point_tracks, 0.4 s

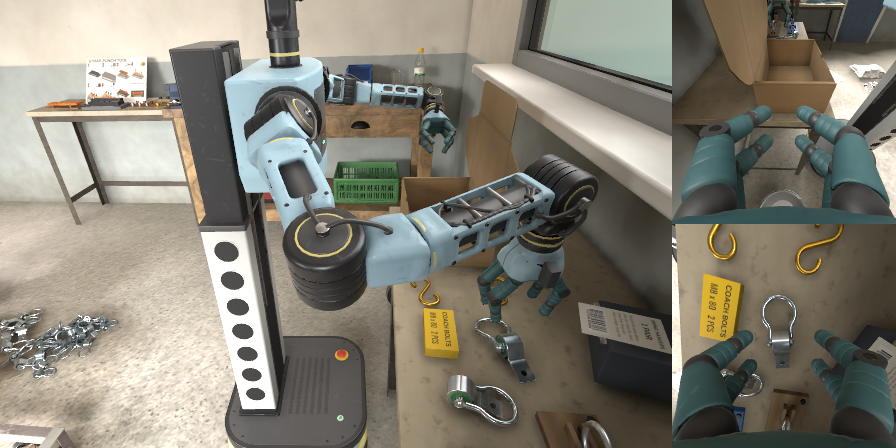R 290 128 627, 5 79 62, 99 -11 7, 63, tips 18 -40 131, 19 40 131, -19 40 131, -19 -40 131. L 310 -239 1178, -6 81 -58, -100 -1 9, 25, tips 18 21 132, 19 -21 131, -19 -20 131, -19 21 131. Base. Camera 1327, -4 -87 -49
0: (534.4, 246.4, 0.554)
1: (489.6, 305.4, 0.625)
2: (539.1, 298.9, 0.630)
3: (0.018, -0.040, 0.131)
4: (0.019, 0.040, 0.131)
5: (-0.019, 0.040, 0.131)
6: (-0.019, -0.040, 0.131)
10: (433.7, 118.0, 1.247)
11: (429.7, 144.2, 1.180)
12: (444.9, 144.0, 1.176)
13: (0.018, 0.021, 0.132)
14: (0.019, -0.021, 0.131)
15: (-0.019, -0.020, 0.131)
16: (-0.019, 0.021, 0.131)
base: (0.000, 0.000, 0.000)

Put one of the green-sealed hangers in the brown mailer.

0: (528.3, 252.5, 0.569)
1: (488.6, 318.1, 0.623)
2: (537.0, 311.4, 0.632)
10: (433.7, 118.0, 1.247)
11: (429.7, 144.2, 1.180)
12: (444.8, 144.0, 1.176)
14: (0.019, -0.021, 0.132)
15: (-0.019, -0.021, 0.131)
